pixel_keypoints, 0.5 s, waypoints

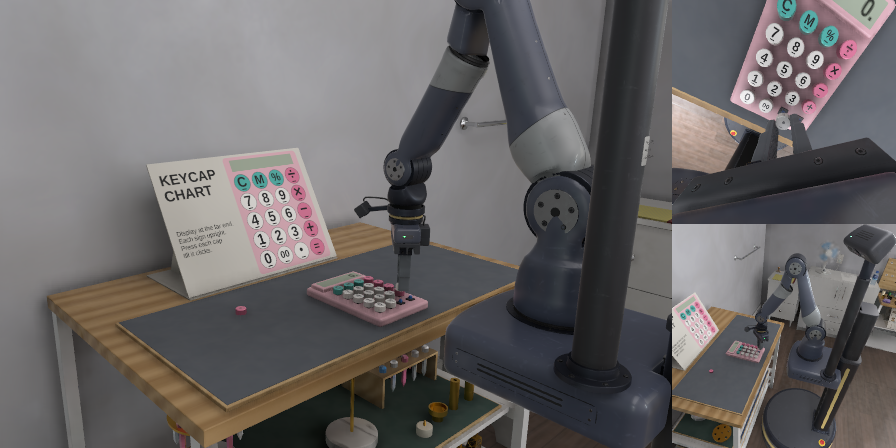R 130 111 1141, -1 97 26, 4 -26 97, 20. Base. Camera 474, 1 -97 -26

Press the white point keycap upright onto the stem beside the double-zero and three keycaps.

R568506503566598511565592494 B500500500
